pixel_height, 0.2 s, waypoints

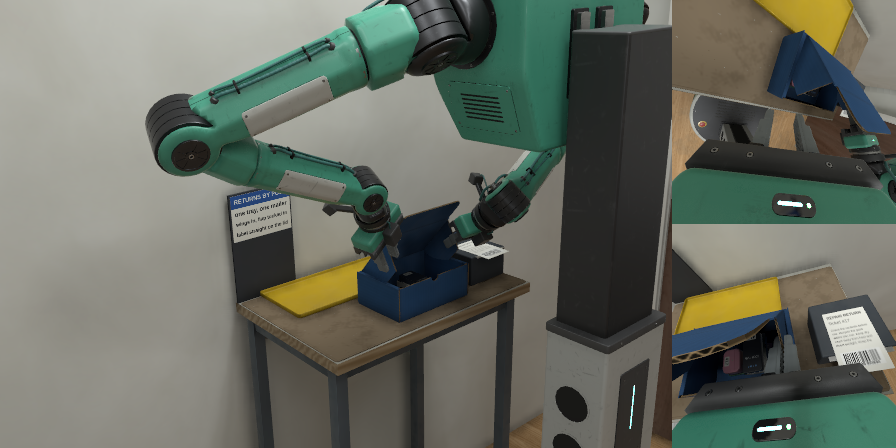R 243 573 1557, -48 63 61, 81 3 59, 2. L 83 530 1354, 23 85 48, 57 -52 64, 30. Base. Camera 699, -1 32 95, 100 4 0

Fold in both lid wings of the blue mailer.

R450242123499499499501 L386252182499490466500 B500500500
